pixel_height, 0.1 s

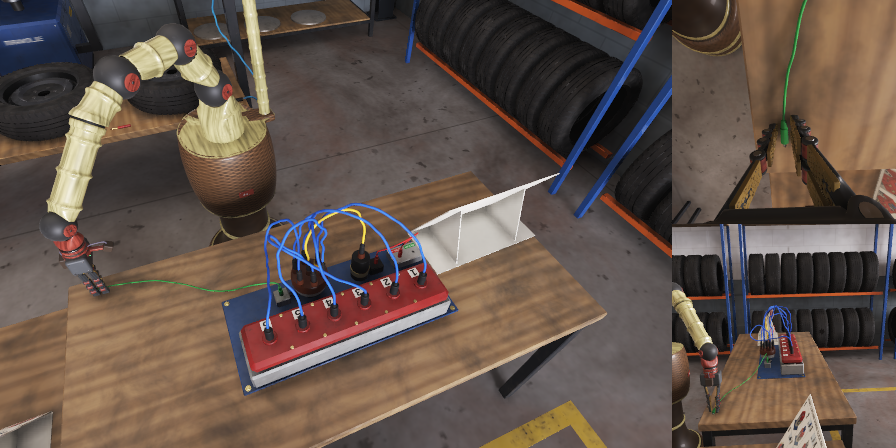R -724 1042 650, -5 100 -3, 39 -1 -92, 20. Base. Camera 1059, 1 75 66, 100 -1 0

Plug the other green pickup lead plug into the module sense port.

R099285017500500500480 B500500500
